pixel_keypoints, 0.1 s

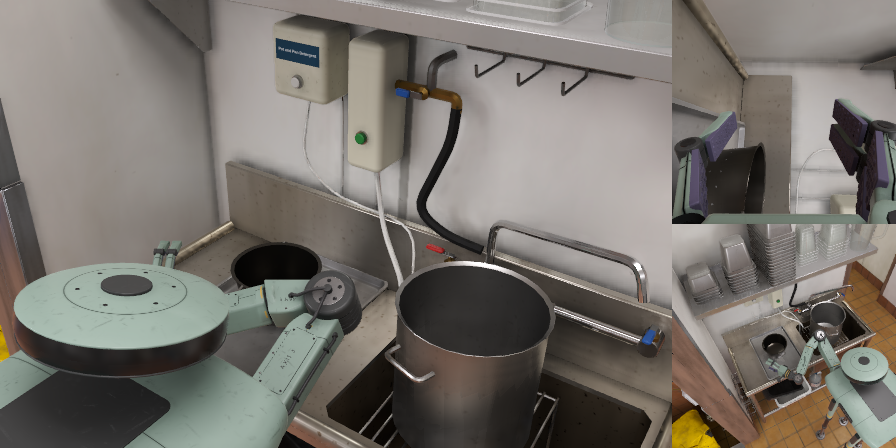R -351 91 1535, 3 -48 88, 0 -88 -48, 92. Camera 1035, 0 -86 -51

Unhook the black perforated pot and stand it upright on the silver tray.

R322607499338592500333527500
